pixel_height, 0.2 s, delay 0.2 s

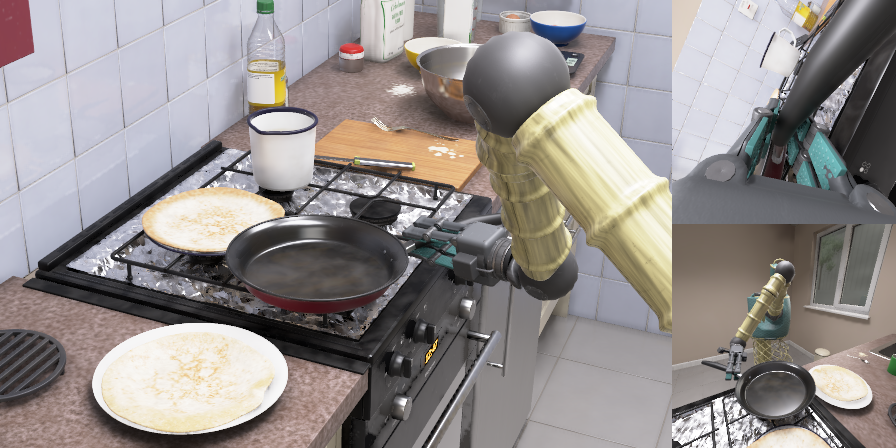R 146 816 1582, -75 11 65, 21 97 8, 22. Camera 904, 0 45 89, 100 -1 0

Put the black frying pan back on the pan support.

R421237087499500504478
